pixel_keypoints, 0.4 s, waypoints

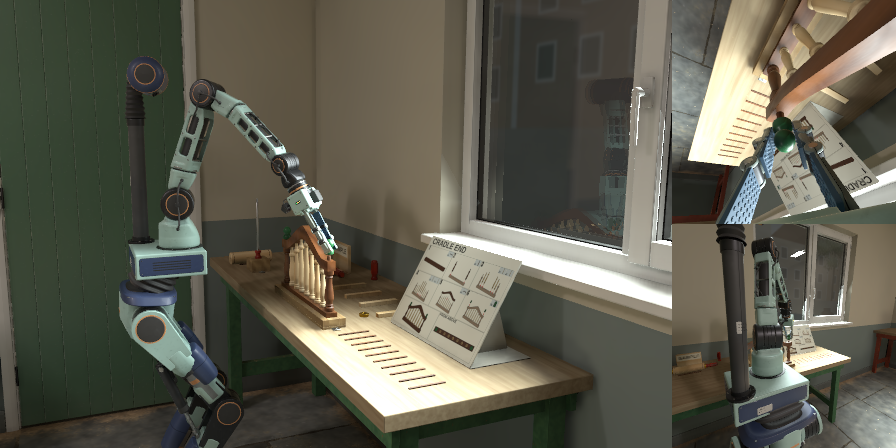R -24 64 1880, 47 88 -6, 37 -14 92, 28. Base. Camera 592, 0 -99 -15

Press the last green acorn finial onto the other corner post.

R473484501490537508492535494 B500500500
